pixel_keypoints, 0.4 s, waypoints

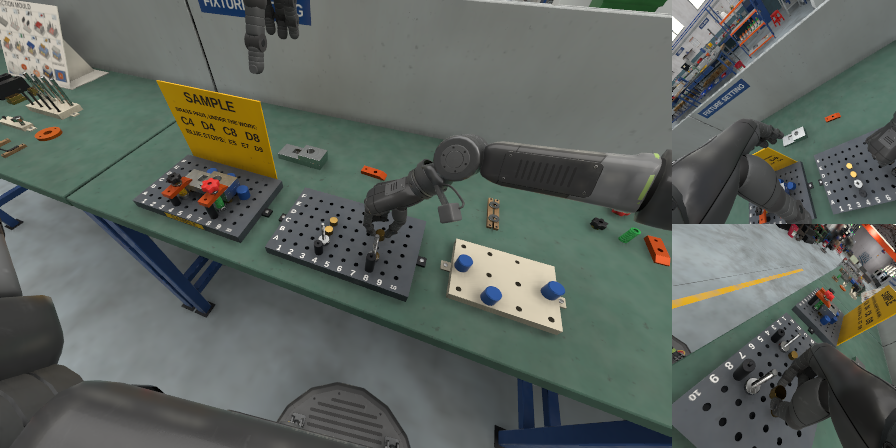R 94 17 577, 1 64 77, -98 -13 12, 7, tips 16 31 124, 16 60 125, 7 45 63, -10 42 56, -22 42 51. L -75 -220 327, 0 63 77, -20 76 -62, 96, tips 15 12 123, 21 -106 124, 4 -106 125, -13 -107 122, -28 -104 102. Base. Head 12 50. Camera 543, 0 -63 -77

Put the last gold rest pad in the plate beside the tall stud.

R547463538545520534535519533t502517495i502485494m500499500r500500500l501499501 L415081499421256499454207500 B500500500 E499500
